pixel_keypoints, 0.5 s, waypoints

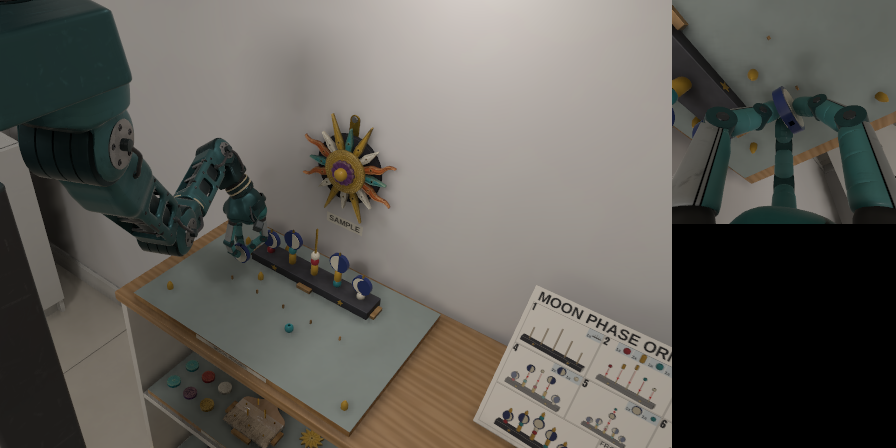R -221 58 1332, -13 84 53, -99 -15 -1, 11, tips 0 -11 151, 16 9 152, -10 6 151. Base. Camera 952, 8 -81 -58

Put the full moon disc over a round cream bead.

R447431461448499465439497466t500504498i491495495m506496497 B500500500
